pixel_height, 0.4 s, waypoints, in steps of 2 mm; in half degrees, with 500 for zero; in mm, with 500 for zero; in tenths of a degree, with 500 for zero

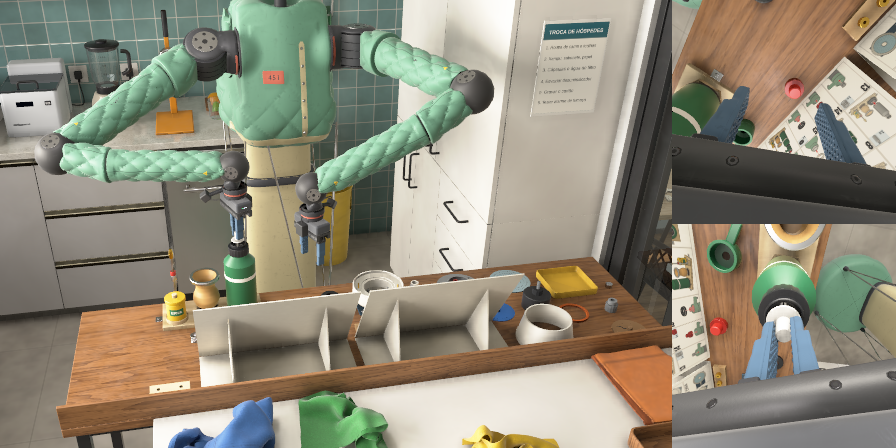R -276 1010 1789, 0 100 0, -55 0 84, 14. L -60 1049 1736, 0 100 0, 60 0 -80, 68. Base. Camera 2081, 0 48 88, 100 -1 0

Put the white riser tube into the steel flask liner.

R237233533500500500498 L311254516 B500500500
